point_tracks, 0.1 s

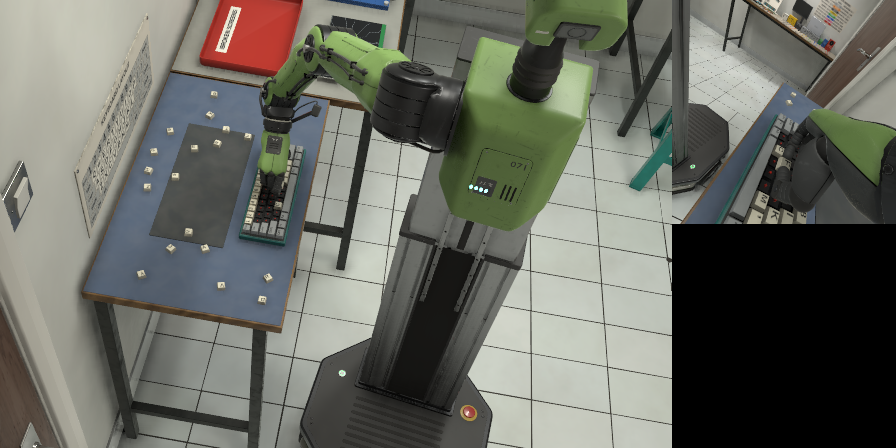R -133 -88 1911, -5 63 78, -16 76 -63, 5, tips 17 32 106, 18 60 108, 6 44 68, -10 42 60. Base. Camera 1517, 10 -61 -79
0: (277.7, 149.2, 1.818)
1: (279.0, 181.2, 1.919)
2: (276.9, 189.1, 1.903)
3: (0.017, 0.032, 0.106)
4: (0.018, 0.060, 0.108)
5: (0.006, 0.044, 0.068)
6: (-0.010, 0.042, 0.060)
base: (0.000, 0.000, 0.000)

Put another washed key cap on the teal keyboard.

0: (278.3, 149.1, 1.818)
1: (279.2, 181.5, 1.919)
2: (277.2, 188.6, 1.905)
3: (0.017, 0.033, 0.105)
4: (0.018, 0.057, 0.107)
5: (0.006, 0.044, 0.067)
base: (0.000, 0.000, 0.052)
